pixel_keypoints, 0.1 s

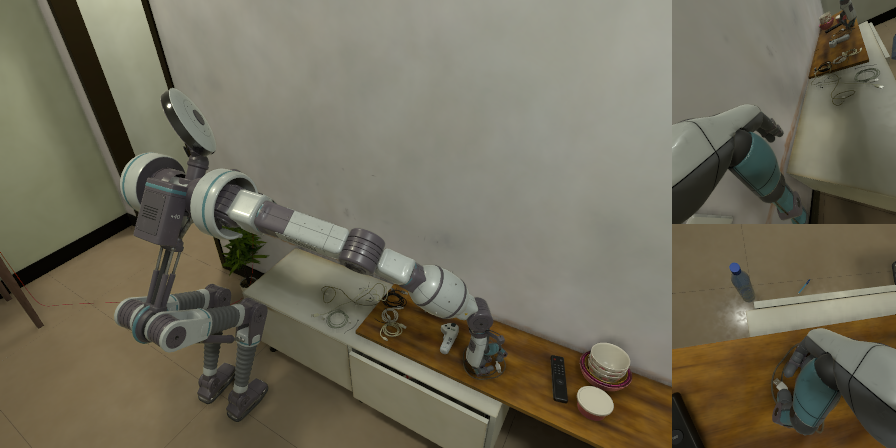R 561 489 1491, 76 46 46, -61 75 27, 11, tips 24 36 134, 26 81 135, 9 54 93. L -333 -13 2047, 9 83 55, -100 8 4, 119, tips 21 14 152, 30 -130 154, 6 -130 154. Camera 1769, -9 -83 -56

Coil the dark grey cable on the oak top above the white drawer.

R639684483660694490657701487t500500500i500500500 L426462500416496500444493500
